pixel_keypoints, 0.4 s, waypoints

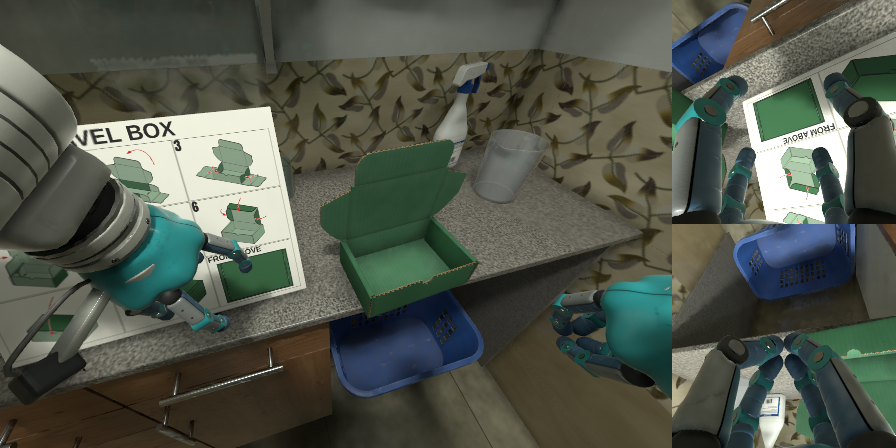R 243 113 253, 8 41 91, -69 -63 35, 7, tips 0 -10 123, 10 0 127, 0 10 123, -10 0 123. L -149 70 285, 7 50 86, -83 51 -23, 80, tips 0 48 129, 45 0 129, 0 -45 129, -45 0 129. Base. Head 12 42. Camera 387, 0 -74 -67

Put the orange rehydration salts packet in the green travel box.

R882663503755684499724647505t500499500i500500500m500500500r500500500 L283518503304647482427539519t500525494i527500494m500473493r473500494 B499500500
